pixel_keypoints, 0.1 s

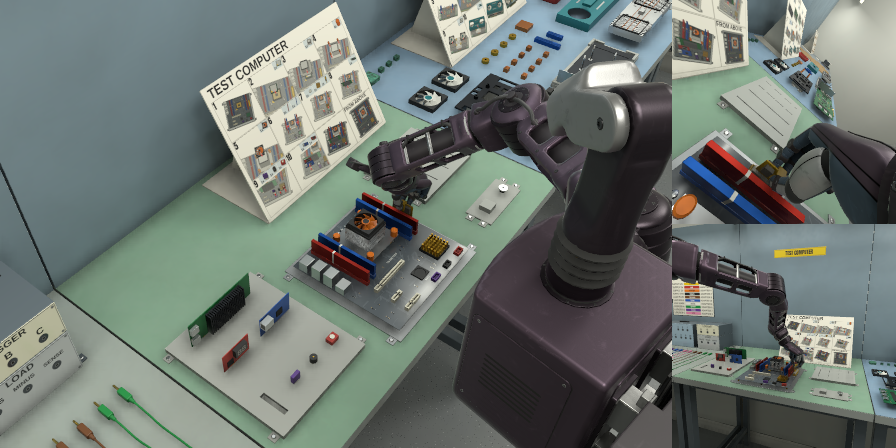R 134 -42 1425, -3 68 73, 61 -57 55, 6, tips 13 29 104, 20 48 106, 5 48 105, -8 35 47, -18 35 43. Base. Camera 1043, 0 -70 -72

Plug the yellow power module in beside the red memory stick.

R572408505563477506568469504t508545467i494473484m498478486r500500501l500500501 B500500500
